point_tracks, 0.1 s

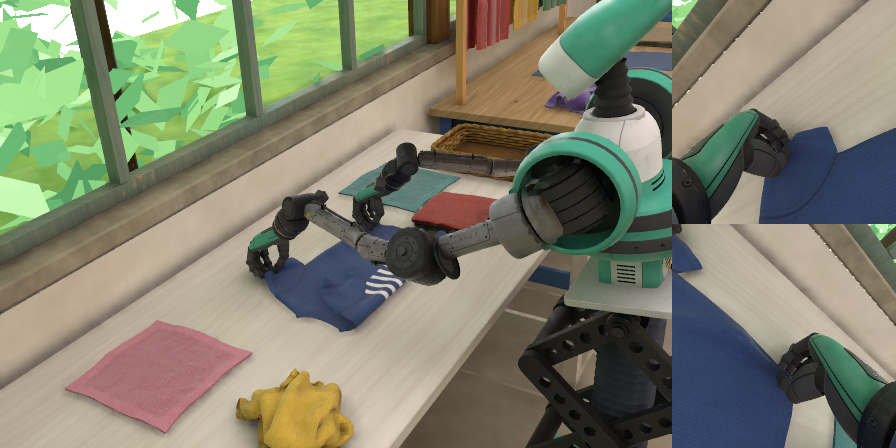R 86 8 1902, 7 89 45, -84 -19 51, 1, tips 17 45 119, 20 60 123, 4 61 123, -12 62 122, -27 64 110. L -141 107 1737, 6 88 46, 84 21 -50, 0, tips 17 -46 119, 21 -60 123, 4 -61 123, -13 -62 122, -28 -64 109. Base. Camera 880, -7 -89 -45
0: (366.3, 182.6, 1.847)
1: (372.6, 226.9, 1.896)
2: (365.4, 225.3, 1.907)
3: (0.017, 0.045, 0.119)
4: (0.020, 0.060, 0.123)
5: (0.004, 0.061, 0.123)
6: (-0.012, 0.062, 0.122)
7: (-0.027, 0.064, 0.110)
10: (268.4, 223.3, 1.682)
11: (277.1, 270.5, 1.732)
12: (270.1, 268.5, 1.742)
13: (0.017, -0.046, 0.119)
14: (0.021, -0.060, 0.123)
15: (0.004, -0.061, 0.123)
16: (-0.013, -0.062, 0.122)
17: (-0.028, -0.064, 0.109)
base: (0.000, 0.000, 0.000)

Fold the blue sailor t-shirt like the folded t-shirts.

0: (367.1, 183.0, 1.846)
1: (373.3, 227.3, 1.895)
2: (366.4, 225.7, 1.905)
3: (0.018, 0.056, 0.114)
4: (0.020, 0.049, 0.120)
5: (0.004, 0.056, 0.122)
6: (-0.012, 0.060, 0.122)
7: (-0.027, 0.062, 0.110)
10: (269.2, 224.2, 1.681)
11: (277.9, 271.4, 1.731)
12: (271.0, 269.4, 1.741)
13: (0.017, -0.055, 0.115)
14: (0.020, -0.050, 0.120)
15: (0.004, -0.057, 0.122)
16: (-0.013, -0.059, 0.122)
17: (-0.028, -0.061, 0.109)
